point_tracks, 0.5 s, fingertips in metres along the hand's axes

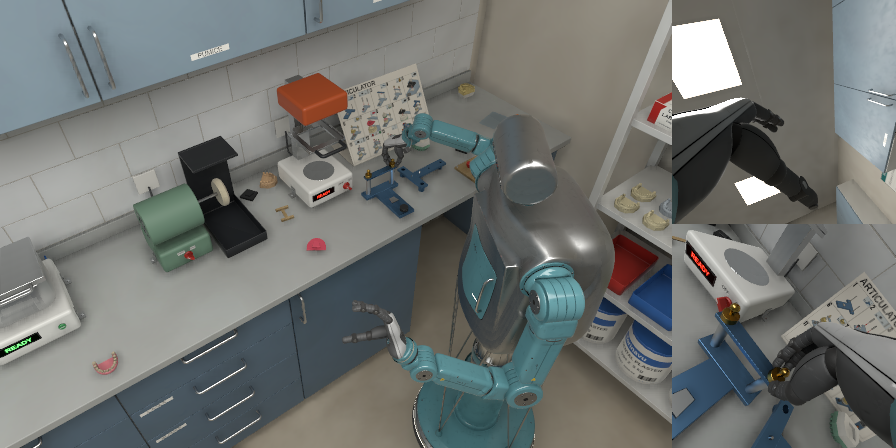R 212 -230 1967, 3 72 69, -75 -45 50, 17, tips 14 30 124, 24 62 125, 6 63 125. L 37 226 1193, -98 -12 -15, -19 78 60, 96, tips 15 12 123, 21 -106 124, 4 -106 125. Base. Camera 2232, -3 -72 -70
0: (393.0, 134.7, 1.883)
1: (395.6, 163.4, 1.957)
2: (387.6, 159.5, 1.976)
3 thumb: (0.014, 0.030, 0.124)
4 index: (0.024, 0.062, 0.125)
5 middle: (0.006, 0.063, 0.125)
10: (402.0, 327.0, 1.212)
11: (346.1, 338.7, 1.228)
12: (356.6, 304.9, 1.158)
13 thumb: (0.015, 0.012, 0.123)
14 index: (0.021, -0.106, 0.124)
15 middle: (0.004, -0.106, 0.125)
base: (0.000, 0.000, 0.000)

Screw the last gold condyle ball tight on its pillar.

0: (392.9, 134.8, 1.883)
1: (392.2, 163.2, 1.959)
2: (390.6, 159.7, 1.974)
3 thumb: (0.018, 0.039, 0.122)
4 index: (0.023, 0.058, 0.124)
5 middle: (0.006, 0.058, 0.123)
10: (401.9, 327.1, 1.212)
11: (346.0, 338.8, 1.228)
12: (356.5, 305.0, 1.158)
